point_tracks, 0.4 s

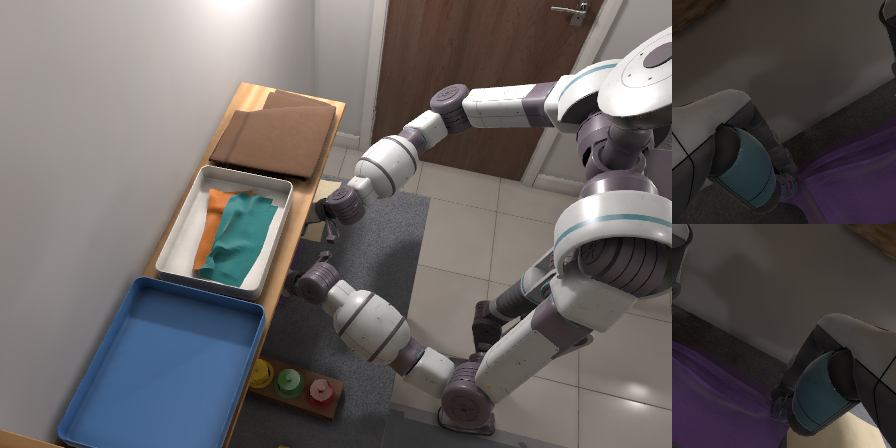R -161 30 1731, -37 51 78, -89 -42 -14, 0, tips 21 41 153, 29 57 153, 7 56 152. L -214 172 1626, -34 41 85, 89 42 15, 0, tips 21 -41 152, 29 -58 153, 7 -55 151. Base. Camera 1522, 4 -58 -82
0: (293.3, 211.8, 1.638)
1: (283.8, 234.5, 1.733)
2: (277.6, 231.6, 1.730)
3: (0.021, 0.041, 0.153)
4: (0.029, 0.057, 0.153)
5: (0.007, 0.056, 0.152)
10: (268.4, 269.9, 1.524)
11: (261.4, 286.3, 1.627)
12: (254.8, 283.4, 1.624)
13: (0.021, -0.041, 0.152)
14: (0.029, -0.058, 0.153)
15: (0.007, -0.055, 0.151)
base: (0.000, 0.000, 0.000)

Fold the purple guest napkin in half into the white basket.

0: (303.7, 206.8, 1.607)
1: (288.9, 228.4, 1.700)
2: (282.9, 225.1, 1.695)
3: (0.025, 0.070, 0.142)
4: (0.029, 0.041, 0.146)
5: (0.007, 0.051, 0.150)
10: (279.2, 266.3, 1.493)
11: (266.5, 281.1, 1.594)
12: (260.0, 277.8, 1.589)
13: (0.024, -0.068, 0.142)
14: (0.029, -0.040, 0.145)
15: (0.007, -0.051, 0.149)
